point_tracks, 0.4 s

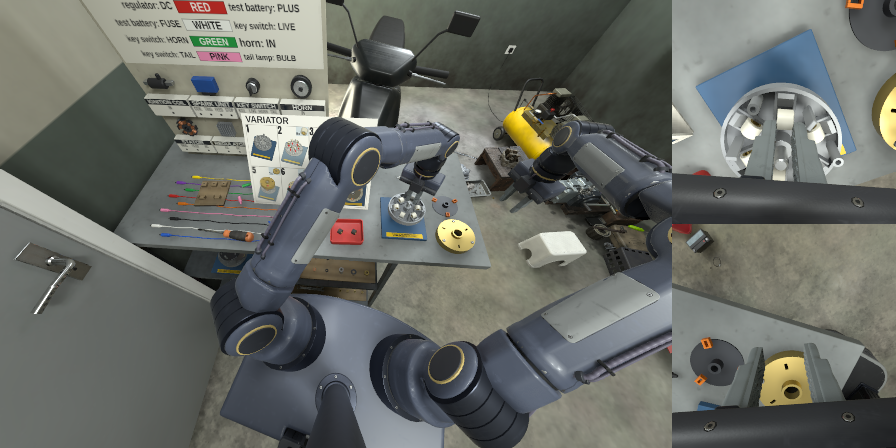R 514 -62 661, 0 52 86, 32 81 -49, 34. L 248 -83 729, 0 52 85, 83 48 -29, 13. Base. Head 17 59. Camera 676, 0 -52 -85
0: (541.4, 173.4, 0.558)
1: (502.9, 195.2, 0.674)
2: (515.8, 209.3, 0.647)
10: (423.5, 170.9, 0.627)
11: (416.0, 199.8, 0.724)
12: (406.5, 195.2, 0.734)
base: (0.000, 0.000, 0.000)
head: (0.293, 1.022)

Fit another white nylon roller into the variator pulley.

0: (541.3, 173.3, 0.558)
1: (502.9, 195.2, 0.674)
2: (515.7, 209.3, 0.647)
10: (423.2, 170.8, 0.629)
11: (415.4, 199.4, 0.727)
12: (406.6, 195.2, 0.736)
